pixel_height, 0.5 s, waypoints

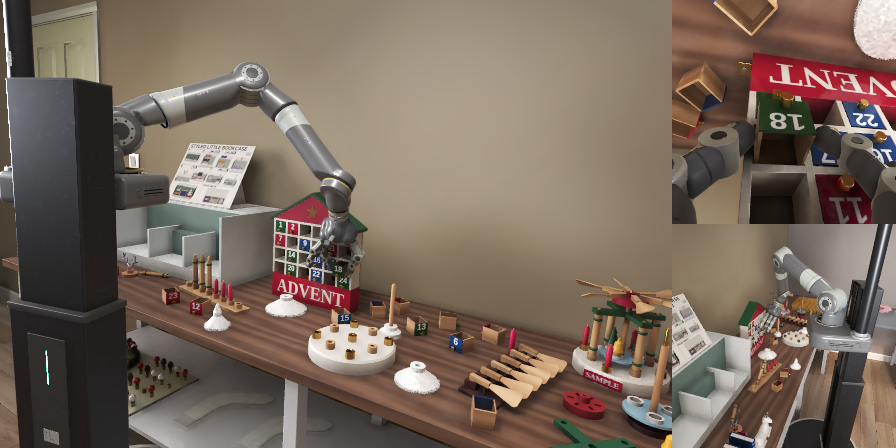R 33 344 1317, 8 92 39, -92 -8 39, 46, tips 0 -35 176, 30 94 176, 0 34 178, -30 98 175. Base. Camera 517, 1 16 99, 100 -5 0

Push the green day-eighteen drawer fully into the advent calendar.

R338263173500500500508t500495500i500529483m500505500r500525483 B500500500
